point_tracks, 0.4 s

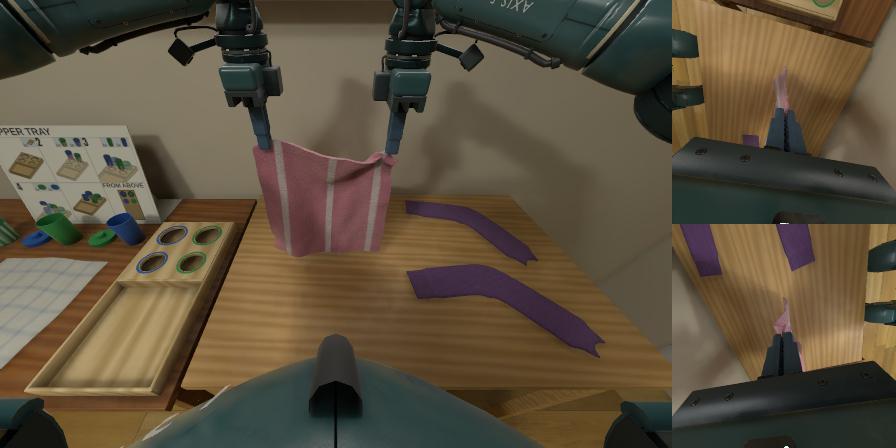R 103 -143 410, 0 73 68, -4 68 -73, 3. L -131 -152 412, 0 73 69, 1 -69 73, 3. Base. Head 0 43. Camera 595, 0 -73 -68
0: (405.5, 65.4, 0.328)
1: (390.5, 142.2, 0.418)
2: (392.3, 147.5, 0.402)
10: (246.0, 60.2, 0.330)
11: (265.4, 137.6, 0.420)
12: (262.5, 142.8, 0.404)
base: (0.000, 0.000, 0.000)
head: (-0.001, 0.751)

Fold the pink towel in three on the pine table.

0: (409.1, 54.5, 0.322)
1: (393.1, 135.2, 0.411)
2: (395.2, 139.7, 0.396)
10: (240.8, 48.9, 0.317)
11: (261.8, 131.6, 0.407)
12: (258.9, 136.0, 0.392)
head: (-0.001, 0.750)
